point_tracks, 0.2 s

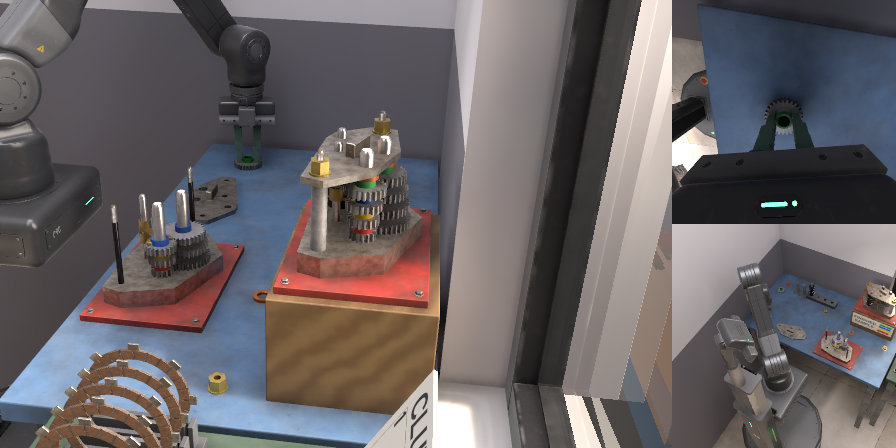R -182 -141 1527, -3 90 43, 99 -1 10, 23. Base. Camera 566, 3 -90 -44
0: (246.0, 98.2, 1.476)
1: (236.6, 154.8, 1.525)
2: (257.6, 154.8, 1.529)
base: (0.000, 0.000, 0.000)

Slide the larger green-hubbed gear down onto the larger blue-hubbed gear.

0: (245.2, 92.0, 1.465)
1: (241.5, 149.2, 1.515)
2: (251.3, 149.2, 1.517)
